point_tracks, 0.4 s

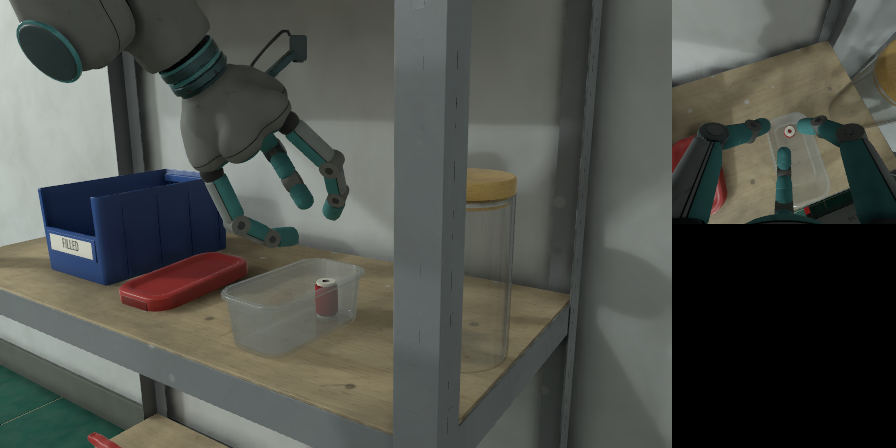R -34 -14 656, 50 68 53, 17 53 -83, 43, tips 0 -32 179, 27 16 179, -27 16 179. Camera 265, -2 -97 -23
0: (240.3, 127.4, 0.592)
1: (300.6, 196.2, 0.682)
2: (308.1, 225.3, 0.629)
3: (0.000, -0.032, 0.179)
4: (0.027, 0.016, 0.179)
5: (-0.027, 0.016, 0.179)

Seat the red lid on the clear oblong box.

0: (225.8, 136.2, 0.606)
1: (287.3, 198.9, 0.702)
2: (289.8, 237.1, 0.639)
3: (0.000, -0.038, 0.179)
4: (0.033, 0.020, 0.179)
5: (-0.033, 0.019, 0.179)
